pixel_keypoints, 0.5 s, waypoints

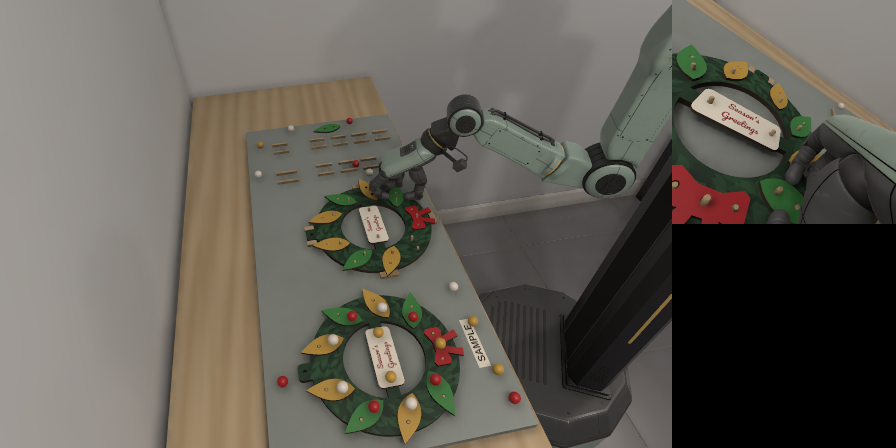R 149 -62 1098, 0 69 73, -100 -3 3, 18, tips 23 31 128, 23 82 130, 8 53 78, -14 50 69. Base. Camera 1636, -3 -69 -72

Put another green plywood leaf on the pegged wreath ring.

R564404500567461500550461500t500499500i500501500m500500500r500499501 B500500500
